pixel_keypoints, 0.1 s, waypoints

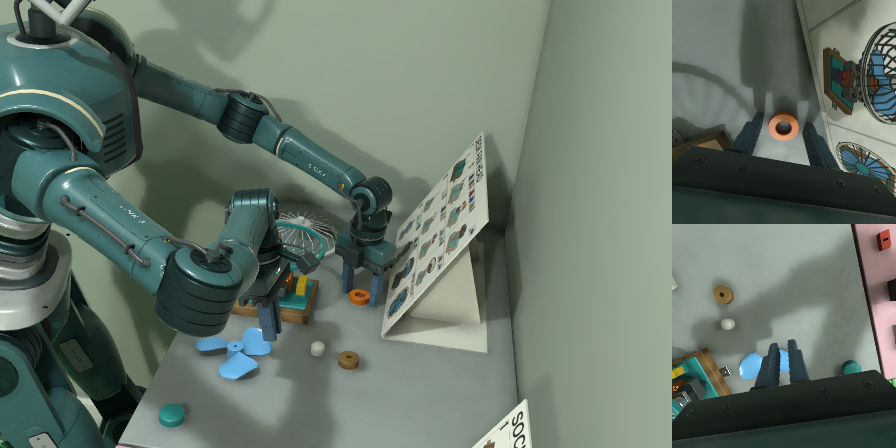R -101 167 1329, 9 90 42, -26 43 -86, 13. L 48 134 1628, -8 88 46, 76 35 -54, 55. Base. Camera 882, 8 -88 -46

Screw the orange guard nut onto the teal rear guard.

L530520500531607506516595494 B501500500
